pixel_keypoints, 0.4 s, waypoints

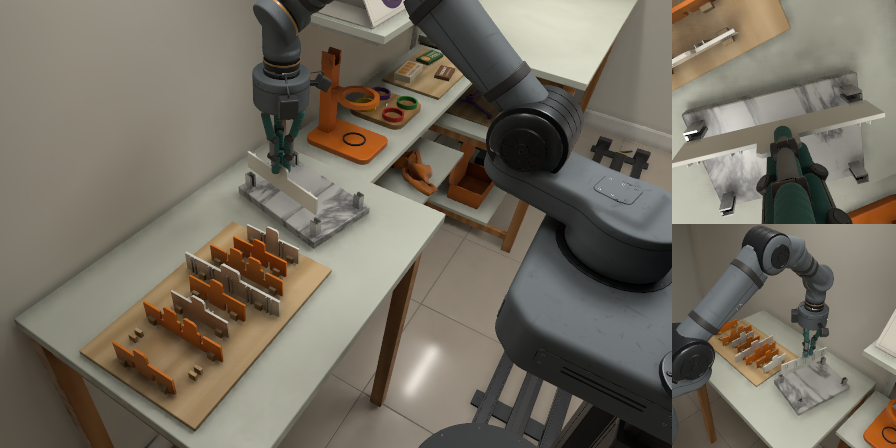R -110 -117 1038, -8 74 67, -97 -22 13, 10. Camera 1535, 7 -75 -66

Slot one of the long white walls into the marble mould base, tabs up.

R445349516449427515440424514
